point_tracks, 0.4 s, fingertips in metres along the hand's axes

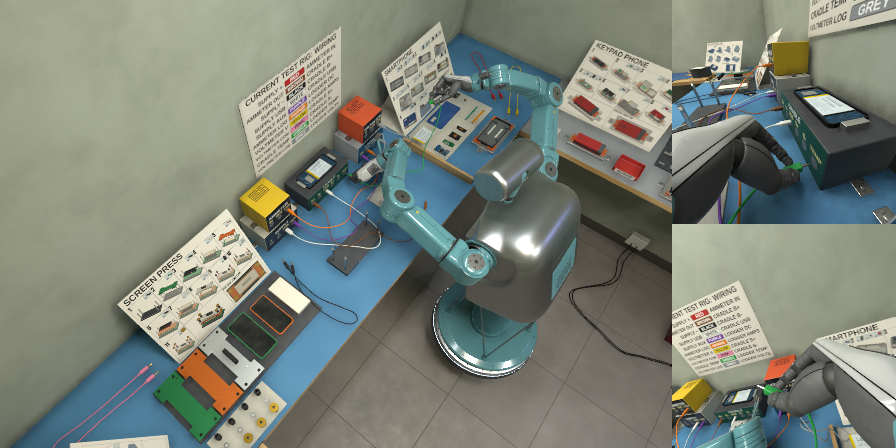R 343 -435 1605, -71 69 12, -59 -68 44, 1, tips 17 34 125, 16 56 126, 7 45 63. L 66 -187 1807, -50 12 86, 57 -70 43, 1, tips 16 -34 124, 16 -55 125, 7 -45 62. Base. Camera 1474, -1 -53 -85
0: (458.7, 73.6, 1.590)
1: (435.2, 100.3, 1.601)
2: (431.1, 97.0, 1.610)
3 thumb: (0.017, 0.034, 0.125)
4 index: (0.016, 0.056, 0.126)
5 middle: (0.007, 0.045, 0.063)
10: (368.9, 168.7, 1.704)
11: (353.3, 173.8, 1.811)
12: (350.3, 177.3, 1.802)
13 thumb: (0.016, -0.034, 0.124)
14 index: (0.016, -0.055, 0.125)
15 middle: (0.007, -0.045, 0.062)
base: (0.000, 0.000, 0.000)

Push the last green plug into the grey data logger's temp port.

0: (458.7, 73.5, 1.590)
1: (435.1, 100.2, 1.601)
2: (431.2, 97.0, 1.609)
3 thumb: (0.017, 0.043, 0.122)
4 index: (0.018, 0.046, 0.123)
10: (367.1, 167.5, 1.707)
11: (351.5, 172.7, 1.814)
12: (348.7, 176.0, 1.805)
13 thumb: (0.016, -0.041, 0.122)
14 index: (0.017, -0.048, 0.123)
15 middle: (0.007, -0.044, 0.063)
